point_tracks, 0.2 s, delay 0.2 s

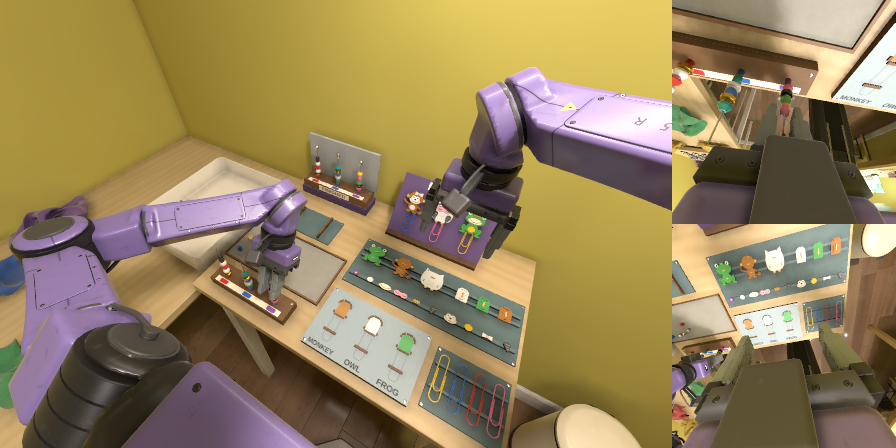R 198 18 481, 0 68 74, 85 39 -36, 94. L -146 144 643, -22 88 42, 86 38 -34, 22. Base. Camera 653, 0 -68 -74
0: (483.0, 175.8, 0.393)
1: (422.6, 220.4, 0.502)
2: (491.8, 248.5, 0.461)
10: (275.8, 242.2, 0.593)
11: (276.2, 293.1, 0.636)
12: (261.2, 284.4, 0.651)
base: (0.000, 0.000, 0.000)

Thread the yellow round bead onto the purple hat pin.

0: (483.0, 175.9, 0.393)
1: (422.7, 220.4, 0.502)
2: (491.8, 248.5, 0.461)
10: (282.4, 232.5, 0.606)
11: (282.3, 283.0, 0.650)
12: (267.5, 274.7, 0.664)
